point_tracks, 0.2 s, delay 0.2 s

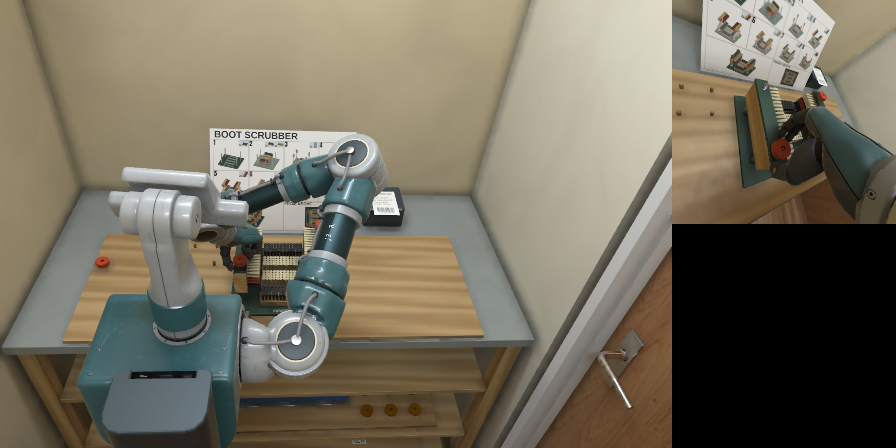R -228 83 1183, -7 77 64, 56 -50 66, 41, tips 15 19 124, 24 74 125, 6 75 125, -10 41 66, -22 39 60. Base. Camera 996, 7 -76 -64
0: (235.4, 218.7, 1.107)
1: (229.3, 265.2, 1.163)
2: (247.0, 251.1, 1.204)
3: (0.015, 0.019, 0.124)
4: (0.024, 0.074, 0.125)
5: (0.006, 0.075, 0.125)
6: (-0.010, 0.041, 0.066)
7: (-0.022, 0.039, 0.060)
base: (0.000, 0.000, 0.000)

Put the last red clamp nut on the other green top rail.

0: (231.6, 209.9, 1.093)
1: (225.9, 257.3, 1.150)
2: (243.3, 243.0, 1.190)
5: (0.006, 0.074, 0.125)
7: (-0.021, 0.040, 0.059)
